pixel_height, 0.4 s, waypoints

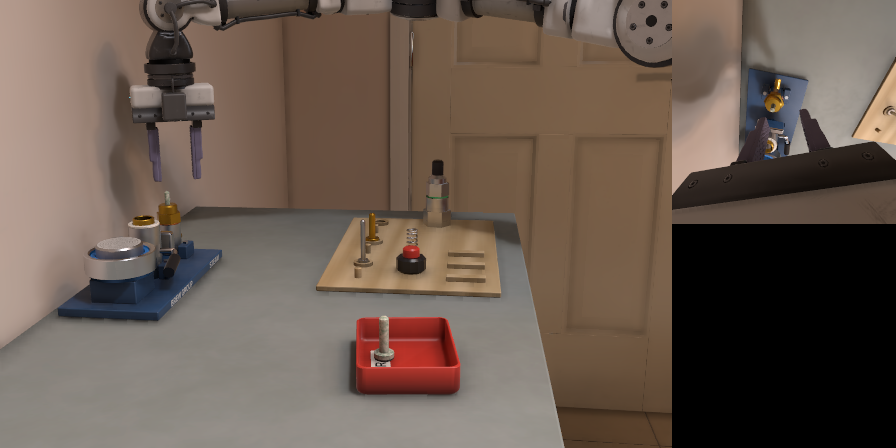R -230 219 1121, 0 100 -1, 97 0 26, 44. Base. Camera 360, 0 26 97, 100 2 0

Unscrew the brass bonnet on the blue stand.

R164174136501510500500
